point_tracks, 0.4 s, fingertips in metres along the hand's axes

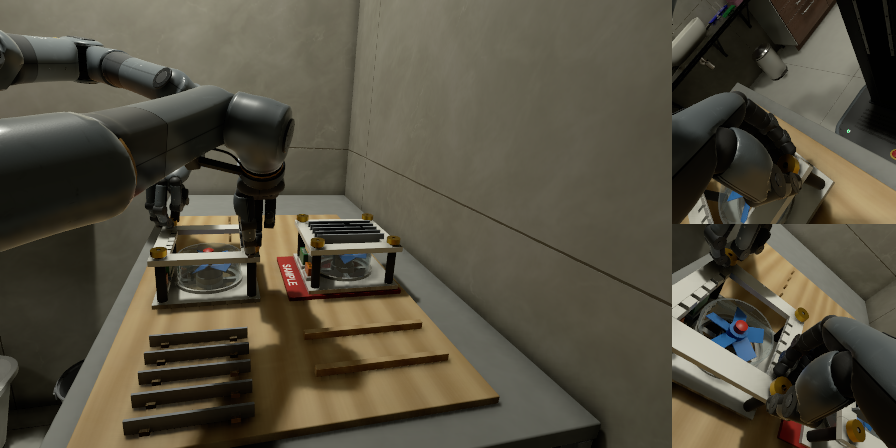R -141 32 638, -6 95 30, -19 -31 93, 20, tips 17 31 124, 25 68 125, 6 66 125, -13 40 67. L -315 -13 733, -7 95 31, 15 -30 94, 19, tips 16 -29 124, 25 -64 125, 6 -64 125, -13 -40 67. Base. Camera 1171, 7 -95 -31
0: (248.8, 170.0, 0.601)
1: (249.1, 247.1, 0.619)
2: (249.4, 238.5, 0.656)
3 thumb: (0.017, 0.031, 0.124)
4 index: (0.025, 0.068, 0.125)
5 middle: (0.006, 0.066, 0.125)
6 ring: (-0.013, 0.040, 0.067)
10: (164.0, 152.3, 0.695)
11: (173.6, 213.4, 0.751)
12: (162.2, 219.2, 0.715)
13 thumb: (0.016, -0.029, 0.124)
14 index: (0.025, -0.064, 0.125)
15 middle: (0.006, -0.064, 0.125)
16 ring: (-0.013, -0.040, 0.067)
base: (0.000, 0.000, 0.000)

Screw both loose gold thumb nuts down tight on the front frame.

0: (249.0, 169.0, 0.601)
1: (249.6, 243.8, 0.629)
2: (249.0, 239.0, 0.648)
3 thumb: (0.018, 0.048, 0.118)
4 index: (0.024, 0.061, 0.123)
5 middle: (0.006, 0.059, 0.121)
6 ring: (-0.013, 0.040, 0.064)
10: (164.4, 152.4, 0.696)
11: (171.3, 214.7, 0.743)
12: (165.5, 218.0, 0.722)
13 thumb: (0.018, -0.041, 0.121)
14 index: (0.025, -0.058, 0.123)
15 middle: (0.006, -0.060, 0.123)
16 ring: (-0.013, -0.040, 0.064)
